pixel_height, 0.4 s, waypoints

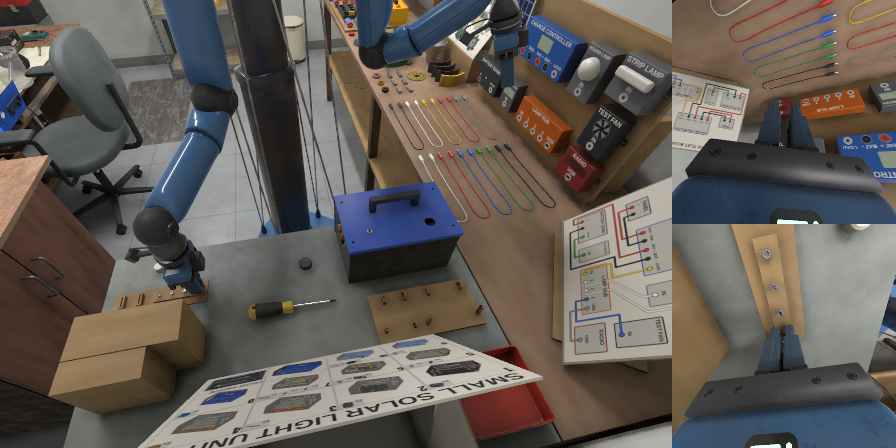R -344 695 394, 0 100 0, -19 0 98, 8. L 435 410 825, 35 93 -13, 33 0 94, 16. Base. Camera 726, -1 76 64, 100 1 0

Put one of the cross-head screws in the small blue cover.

R192264117500489500492 B500500500
